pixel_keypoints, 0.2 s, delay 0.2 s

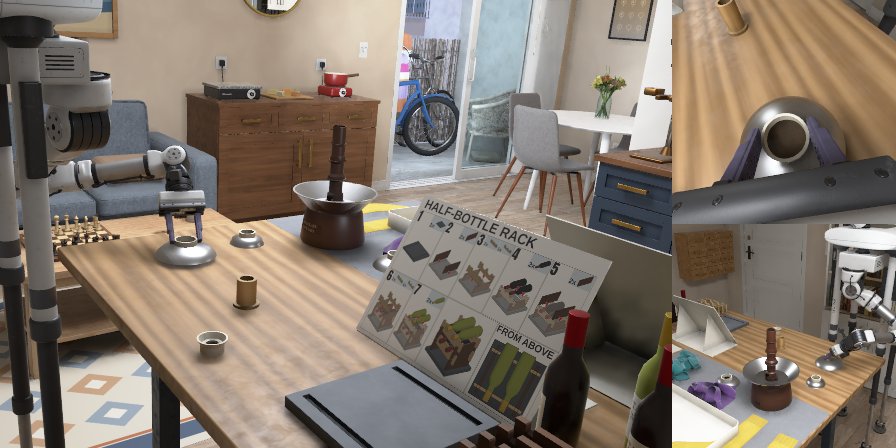R -368 34 1676, 21 88 -42, -93 5 -36, 55. Base. Camera 598, 7 -95 -29

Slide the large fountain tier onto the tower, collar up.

R348404487371464492347467489 B500500500
